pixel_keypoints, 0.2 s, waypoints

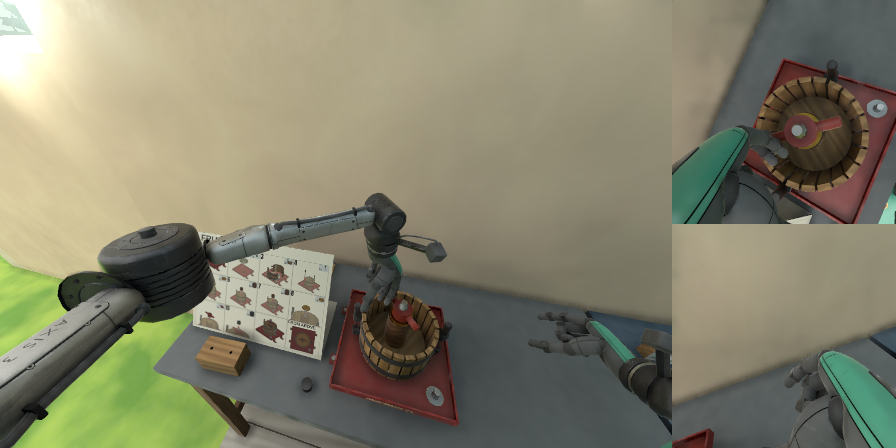R 455 234 496, -52 20 83, 73 -41 55, 47, tips 15 4 124, 15 89 125, 6 43 74, -10 40 66, -21 39 60. L 90 175 503, -36 92 17, -61 -9 -79, 76, tips 15 -1 125, 23 -92 125, 5 -92 125, -10 -40 66, -21 -39 59. Base. Camera 675, 0 -81 -58

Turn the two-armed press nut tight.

R791677497700675493707641501t499499500i500500500m500500500r500500500l500500500 L588540512557617508574605517t500500500i501499500m500498500r500500500l499500500
